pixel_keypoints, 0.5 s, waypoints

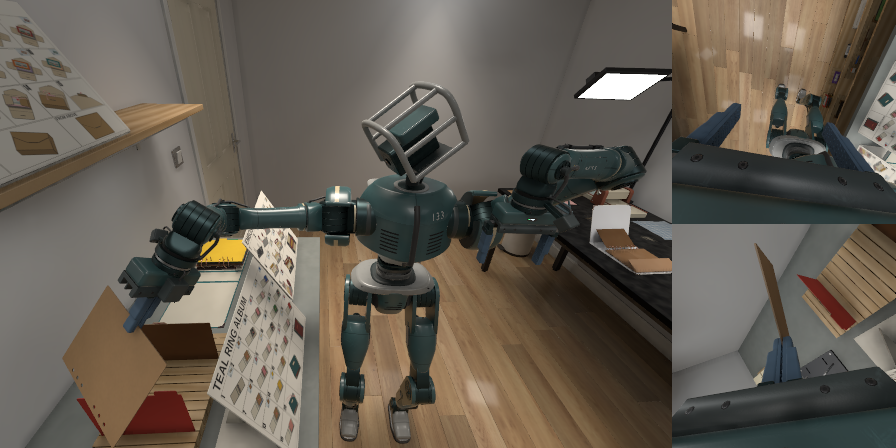R -349 172 523, -55 84 5, 36 18 92, 0. L 375 72 652, -2 87 50, -100 -3 1, 110. Base. Camera 1649, 2 -87 -50

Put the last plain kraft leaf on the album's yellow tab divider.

R347563511309653510319652499 L690474500 B500500500
